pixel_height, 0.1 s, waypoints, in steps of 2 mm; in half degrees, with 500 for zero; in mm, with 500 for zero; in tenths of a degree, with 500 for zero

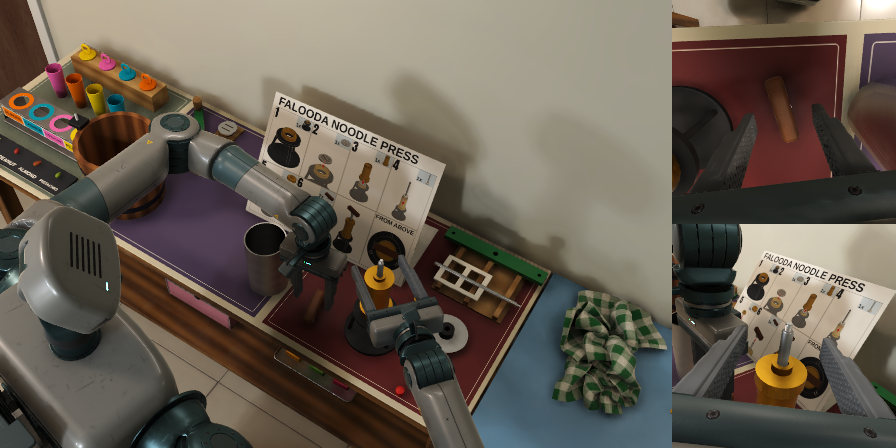R 111 1190 848, -28 18 95, 96 0 28, 82. L -16 1362 895, 0 100 0, -89 0 45, 62. Base. Camera 2198, 2 78 63, 100 -2 0

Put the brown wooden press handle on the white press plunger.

R379268504500499500460 L313298415500501500500 B500499500
